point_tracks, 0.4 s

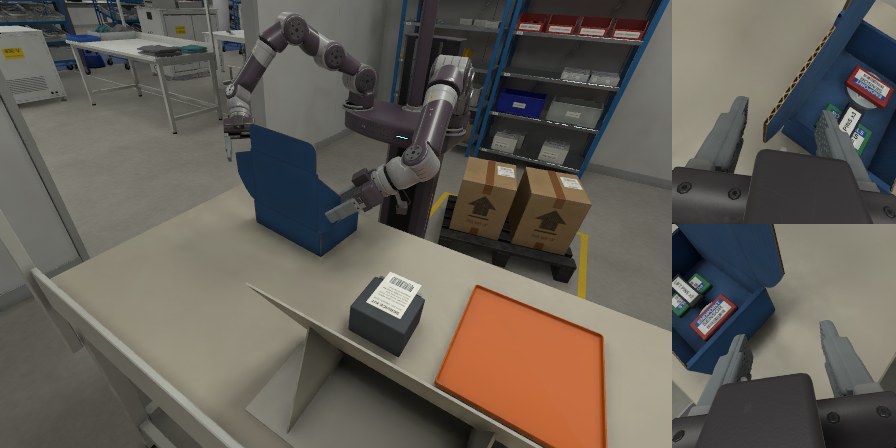R -292 -213 1049, 14 95 -28, -98 10 -16, 64. L -2 -39 805, -80 41 43, 17 -54 82, 64. Base. Camera 592, 4 -83 -56
0: (238.8, 121.2, 1.083)
1: (254.9, 153.7, 1.056)
2: (227.0, 155.4, 1.042)
10: (377.5, 183.8, 0.753)
11: (337.2, 198.3, 0.839)
12: (331.2, 216.1, 0.770)
base: (0.000, 0.000, 0.000)

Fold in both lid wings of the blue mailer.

0: (227.7, 128.1, 1.017)
1: (251.9, 160.7, 1.004)
2: (222.8, 165.5, 0.975)
10: (377.8, 184.2, 0.752)
11: (337.5, 198.7, 0.839)
12: (331.5, 216.6, 0.770)
